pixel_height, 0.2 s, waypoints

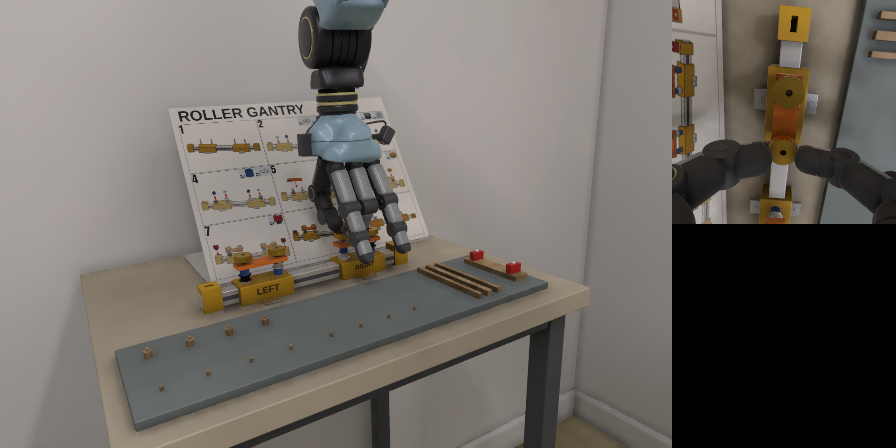R 1 200 713, 0 100 0, 53 0 -85, 17, tips 0 -22 158, 30 104 173, 0 18 160, -30 101 174. Camera 272, -1 26 97, 100 5 0

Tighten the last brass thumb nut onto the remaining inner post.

R343231071500463500502t500499500i500500500m500501500r500502499
